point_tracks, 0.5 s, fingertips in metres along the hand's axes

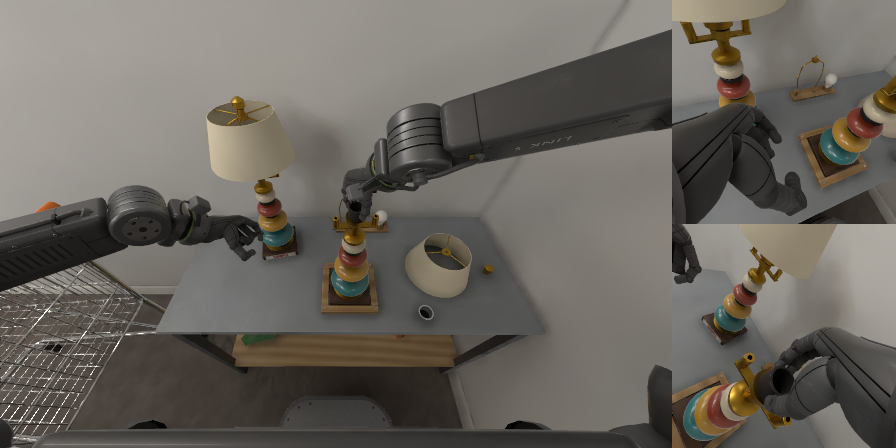R 42 -30 445, 1 68 73, -44 -66 61, 27, tips 11 20 105, 20 60 105, 5 60 106, -9 33 55, -18 33 50. L -161 50 472, 64 67 37, -3 50 -87, 23, tips 13 -15 91, 14 -64 91, 5 -37 63, -8 -33 55, -18 -33 50. Base. Head 0 48. Camera 657, 0 -67 -74
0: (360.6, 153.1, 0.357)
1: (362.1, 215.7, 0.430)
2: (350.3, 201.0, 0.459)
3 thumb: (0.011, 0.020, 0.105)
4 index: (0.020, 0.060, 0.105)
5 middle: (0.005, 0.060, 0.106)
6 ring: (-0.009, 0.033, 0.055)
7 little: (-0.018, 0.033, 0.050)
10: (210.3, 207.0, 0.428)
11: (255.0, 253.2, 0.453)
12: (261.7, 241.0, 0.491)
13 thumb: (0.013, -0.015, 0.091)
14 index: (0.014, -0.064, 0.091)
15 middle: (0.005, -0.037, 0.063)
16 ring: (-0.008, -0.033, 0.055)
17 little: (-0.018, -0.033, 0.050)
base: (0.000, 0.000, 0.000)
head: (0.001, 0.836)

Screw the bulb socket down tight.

0: (360.8, 152.8, 0.356)
1: (350.2, 211.0, 0.438)
2: (361.4, 203.7, 0.452)
3 thumb: (0.014, 0.033, 0.102)
4 index: (0.019, 0.053, 0.104)
5 middle: (0.005, 0.052, 0.103)
6 ring: (-0.009, 0.033, 0.051)
7 little: (-0.017, 0.033, 0.046)
10: (210.1, 207.0, 0.428)
11: (254.7, 253.2, 0.454)
12: (261.5, 240.8, 0.491)
17 little: (-0.018, -0.033, 0.049)
